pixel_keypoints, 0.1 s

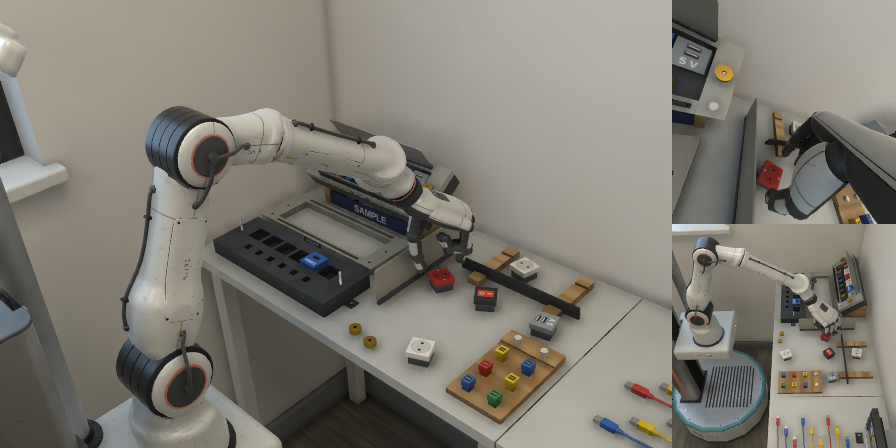R 218 73 1503, 7 85 52, 96 -20 19, 41, tips 21 23 177, 22 109 178, 9 62 105, -14 57 94, -30 56 85. Base. Camera 929, -8 -85 -52

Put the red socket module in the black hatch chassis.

R604477501592555501616547500t500500500m500500500l500500500 B500500500
